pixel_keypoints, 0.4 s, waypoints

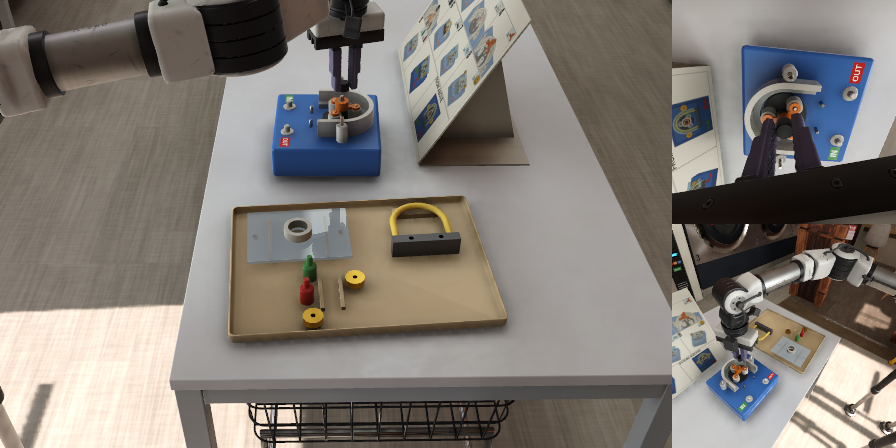R 14 -231 1218, -1 77 64, -95 19 -25, 17. Base. Camera 750, 0 -77 -64

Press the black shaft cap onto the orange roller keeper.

R506186520511287518500291520 B500500500
